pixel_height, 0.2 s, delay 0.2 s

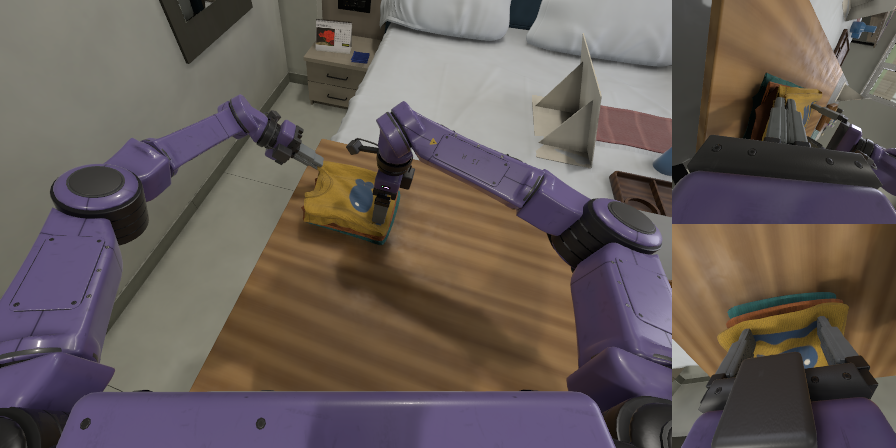R 113 543 411, 0 100 0, -32 0 -95, 90. L -48 532 531, 79 61 -4, 61 -79 -3, 3. Base. Head 0 57. Camera 607, 0 84 54, 100 0 0

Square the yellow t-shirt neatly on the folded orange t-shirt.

R383202062500500500500 L315160077500500500516 B500500500 E500500
